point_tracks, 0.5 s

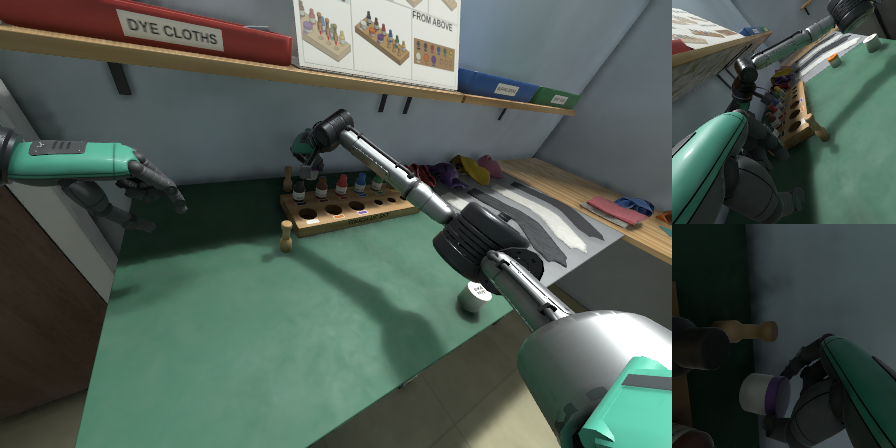R -73 -177 664, 14 25 96, -86 -44 25, 25, tips 15 20 124, 16 74 125, 6 45 63, -10 42 56, -22 42 51. L -257 -14 332, 20 59 78, -81 55 -20, 21, tips 15 -22 124, 15 -71 125, 6 -44 75, -10 -40 66, -22 -39 59. Base. Head -28 20. Camera 1107, 17 -76 -62
0: (298.3, 138.4, 0.549)
1: (316.9, 166.1, 0.658)
2: (304.3, 160.5, 0.669)
3: (0.015, 0.020, 0.124)
4: (0.016, 0.074, 0.125)
5: (0.006, 0.045, 0.063)
6: (-0.010, 0.042, 0.056)
7: (-0.022, 0.042, 0.051)
10: (69.4, 143.8, 0.237)
11: (147.7, 221.3, 0.327)
12: (174.3, 206.6, 0.336)
13: (0.015, -0.022, 0.124)
14: (0.015, -0.071, 0.125)
15: (0.006, -0.044, 0.075)
16: (-0.010, -0.040, 0.066)
17: (-0.022, -0.039, 0.059)
base: (0.000, 0.000, 0.000)
head: (-0.490, 0.350)

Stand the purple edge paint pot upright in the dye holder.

0: (311.7, 137.7, 0.520)
1: (324.0, 164.9, 0.634)
2: (315.2, 160.5, 0.640)
3: (0.016, 0.033, 0.122)
4: (0.017, 0.062, 0.123)
5: (0.007, 0.045, 0.063)
6: (-0.010, 0.042, 0.057)
7: (-0.021, 0.041, 0.051)
10: (69.3, 143.9, 0.237)
11: (147.7, 221.4, 0.327)
12: (174.3, 206.6, 0.336)
13: (0.015, -0.023, 0.124)
head: (-0.488, 0.350)
